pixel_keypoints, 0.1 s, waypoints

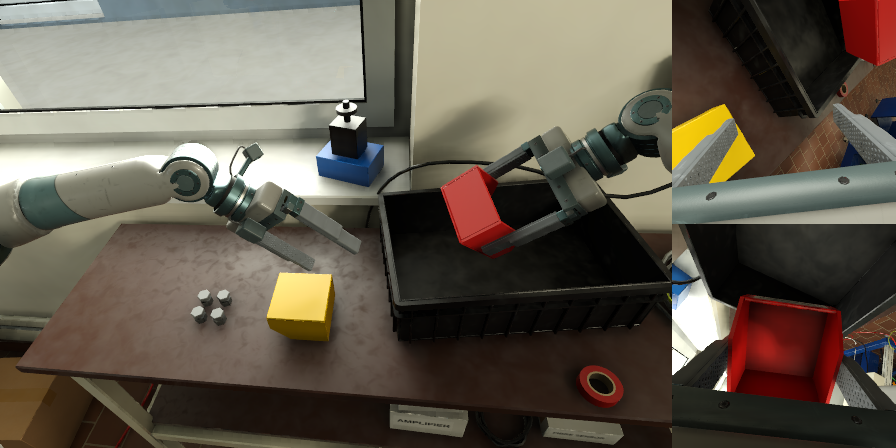R 240 -12 659, -69 46 56, 13 84 -52, 110. L -14 52 681, 77 50 39, 58 -28 -77, 128. Camera 684, -9 -72 -68

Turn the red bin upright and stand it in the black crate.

R745413502668443519696525518 L429505514507553554449572519
